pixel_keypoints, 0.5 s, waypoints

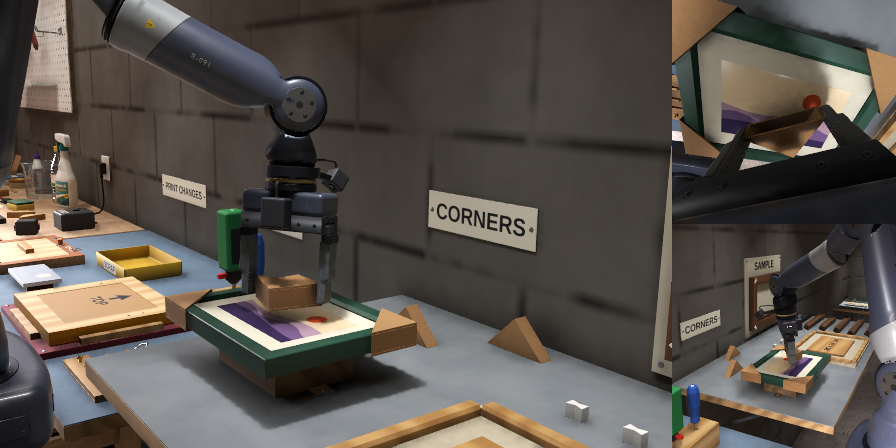R -63 80 902, -6 100 8, 91 8 -40, 94. Base. Camera 1323, 0 -98 -19

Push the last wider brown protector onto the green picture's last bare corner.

R440441366390600359484611372 B500500500
